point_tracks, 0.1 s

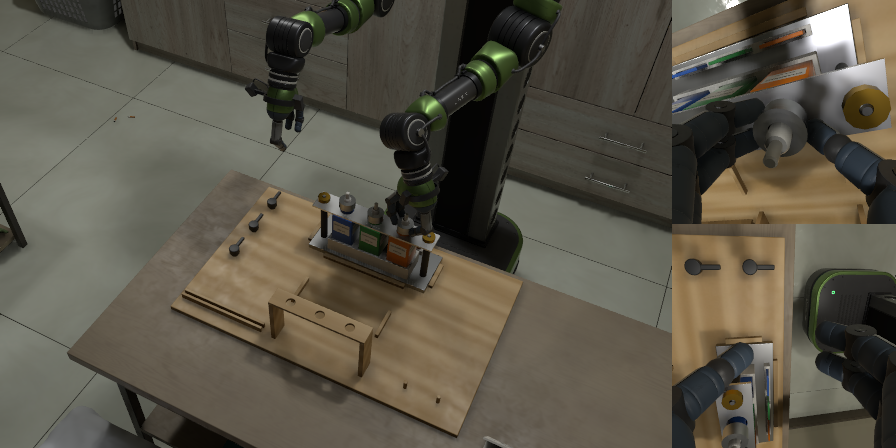R -107 -196 1625, 5 55 83, 35 -79 50, 42, tips 0 -30 146, 12 30 146, -12 29 147. L 149 1 1556, -12 58 81, 63 68 -39, 26, tips 0 22 144, 12 -21 146, -12 -22 146. Base. Camera 1298, 1 -68 -73
0: (280.8, 96.4, 1.525)
1: (281.2, 144.6, 1.610)
2: (292.1, 124.0, 1.641)
3: (0.000, -0.030, 0.146)
4: (0.012, 0.030, 0.146)
5: (-0.012, 0.029, 0.147)
10: (417.3, 188.4, 1.459)
11: (412.6, 230.6, 1.547)
12: (398.2, 216.0, 1.565)
13: (0.000, 0.022, 0.144)
14: (0.012, -0.021, 0.146)
15: (-0.012, -0.022, 0.146)
base: (0.000, 0.000, 0.000)

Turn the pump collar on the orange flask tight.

0: (280.9, 96.3, 1.525)
1: (281.3, 144.6, 1.609)
2: (292.2, 123.8, 1.641)
5: (-0.012, 0.030, 0.146)
10: (414.4, 189.5, 1.456)
11: (408.1, 229.1, 1.548)
12: (402.0, 217.5, 1.563)
13: (0.000, -0.004, 0.133)
14: (0.012, 0.002, 0.138)
15: (-0.012, -0.001, 0.138)
